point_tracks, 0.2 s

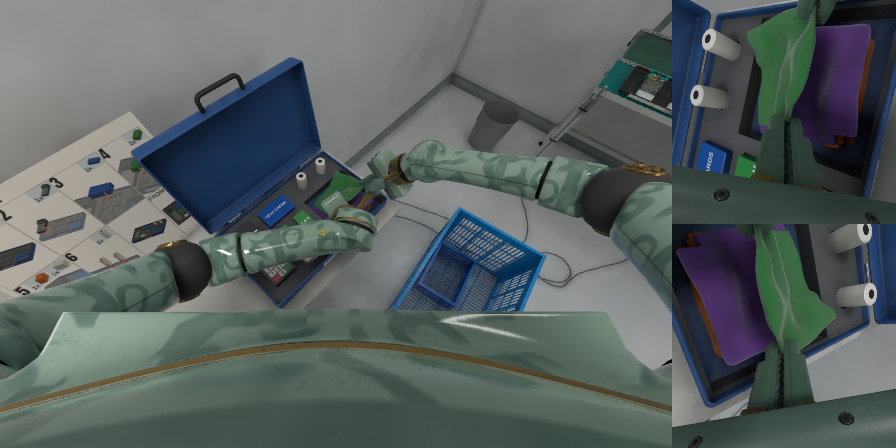R 78 -108 712, -54 10 83, -58 -76 -29, 3. L 3 -41 678, -15 -26 96, 58 76 29, 3. Base. Head 0 63. Camera 670, 0 -45 -89
0: (396.5, 171.1, 0.612)
1: (366.1, 186.4, 0.715)
2: (361.3, 179.5, 0.709)
10: (344.5, 218.1, 0.563)
11: (338.6, 210.5, 0.681)
12: (333.4, 203.4, 0.674)
base: (0.000, 0.000, 0.000)
head: (-0.001, 1.100)

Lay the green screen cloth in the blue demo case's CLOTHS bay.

0: (398.3, 176.0, 0.620)
1: (367.9, 190.4, 0.723)
2: (362.8, 182.9, 0.716)
10: (346.7, 222.9, 0.571)
11: (340.1, 213.6, 0.688)
12: (335.8, 207.6, 0.682)
